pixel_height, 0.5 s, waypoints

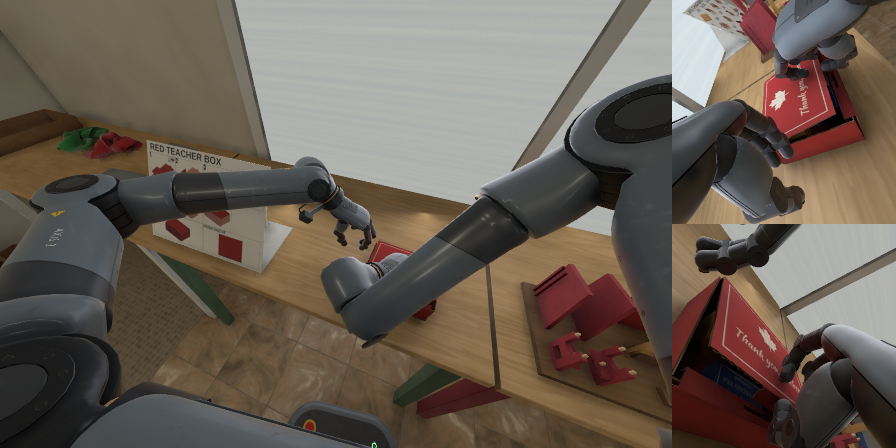R 163 484 268, 47 88 -5, 62 -29 73, 8, tips 18 29 107, 25 63 108, 6 44 68, -13 41 60. L 47 469 385, 0 100 0, -99 0 12, 31, tips 17 -23 123, 26 -71 124, 6 -71 124, -13 -40 67. Base. Head 11 46. Camera 564, 0 72 70, 100 0 0

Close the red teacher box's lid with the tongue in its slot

R403286083500500500510t499494500i501506501m500500506r500499506 L352242095500500500499t499500501i500500500m500500500r500500500
